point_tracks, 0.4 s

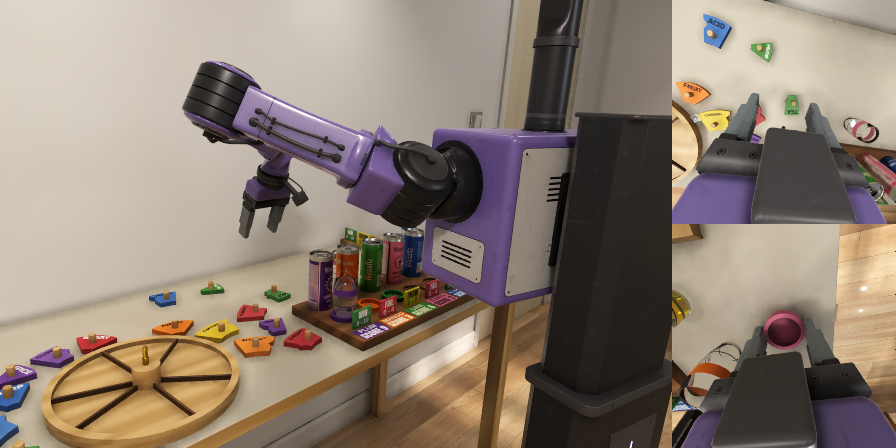R 404 92 1477, -10 95 31, 72 -15 68, 55. L -179 10 1112, -29 82 49, 72 -15 68, 68. Base. Camera 466, 4 -97 -25
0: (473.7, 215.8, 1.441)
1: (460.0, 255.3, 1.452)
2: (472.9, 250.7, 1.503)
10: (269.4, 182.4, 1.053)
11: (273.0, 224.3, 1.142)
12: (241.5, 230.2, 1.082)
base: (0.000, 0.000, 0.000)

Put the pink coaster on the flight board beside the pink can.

0: (473.5, 192.2, 1.395)
1: (459.3, 232.9, 1.410)
2: (471.6, 229.1, 1.457)
10: (269.3, 182.4, 1.053)
11: (272.9, 224.2, 1.142)
12: (241.4, 230.2, 1.082)
